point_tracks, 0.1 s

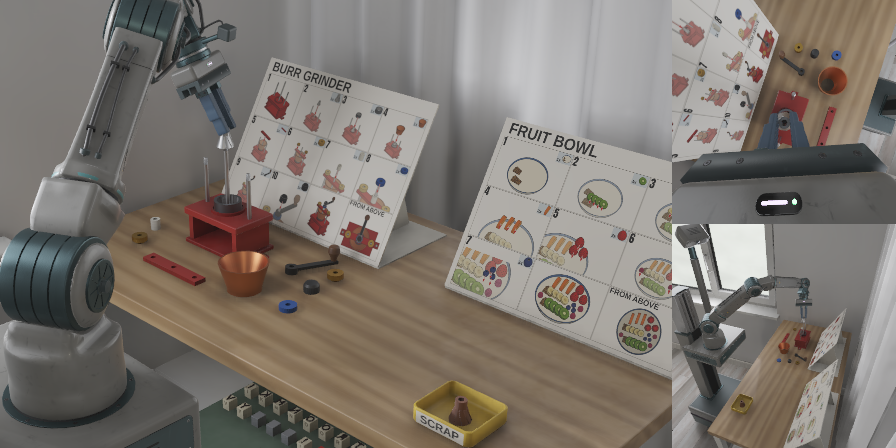R -192 -170 1891, 40 88 24, -36 39 -85, 16. Camera 858, 1 -91 -41
0: (194.0, 61.0, 1.862)
1: (228.6, 121.6, 1.906)
2: (219.5, 128.1, 1.876)

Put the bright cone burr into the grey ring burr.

0: (194.2, 65.6, 1.866)
1: (227.9, 126.6, 1.907)
2: (220.5, 131.9, 1.882)
